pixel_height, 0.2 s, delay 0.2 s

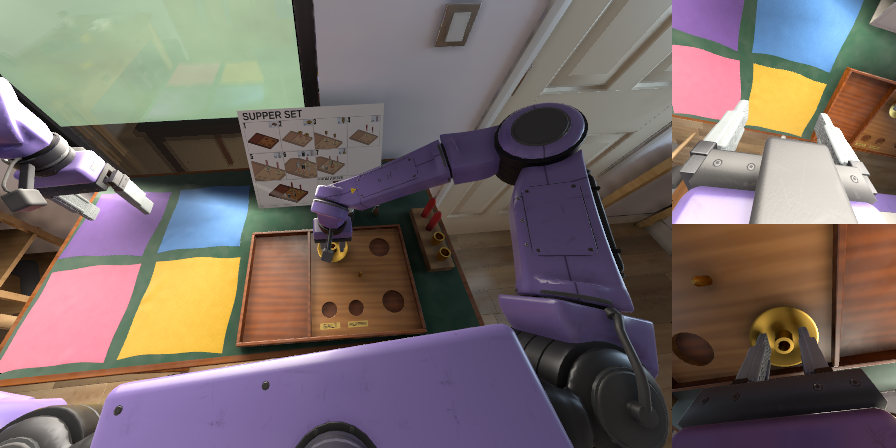R -9 589 291, 0 100 0, -100 0 -7, 40. L -437 365 264, 0 100 0, 99 0 14, 94. Base. Head -8 58. Camera 630, 0 85 53, 100 0 0

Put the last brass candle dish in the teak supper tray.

R332242065500500500500 L117208265 B500500500
